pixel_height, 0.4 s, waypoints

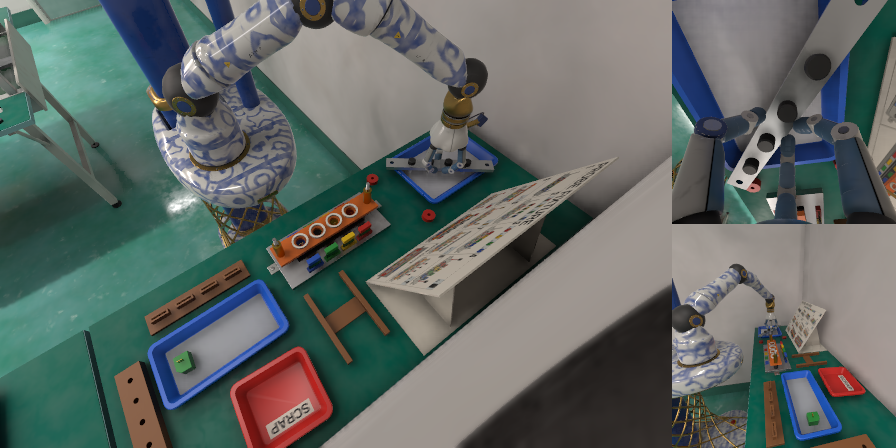R 243 632 569, 1 100 1, -9 1 -100, 29, tips 0 -31 147, 13 13 143, -12 13 143. Base. Camera 678, -5 85 53, 100 5 0

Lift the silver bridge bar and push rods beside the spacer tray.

R438167039500500500485t500518493i496490496m504489496 B500500500
